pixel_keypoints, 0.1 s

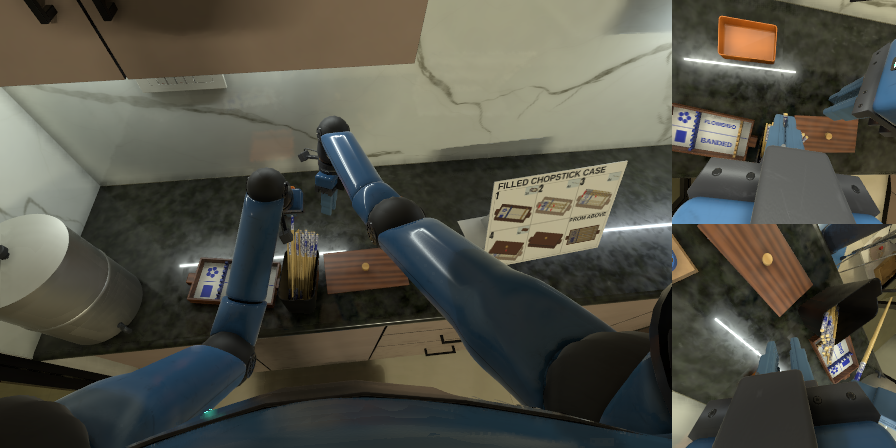R -21 -48 881, -6 76 64, -38 58 -72, 20. L -118 -35 818, 7 16 98, 100 -4 -6, 5. Base. Head -6 57. Camera 1745, 0 -54 -84

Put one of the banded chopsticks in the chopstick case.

R494419499 L440466485452492483446493481 B500500500
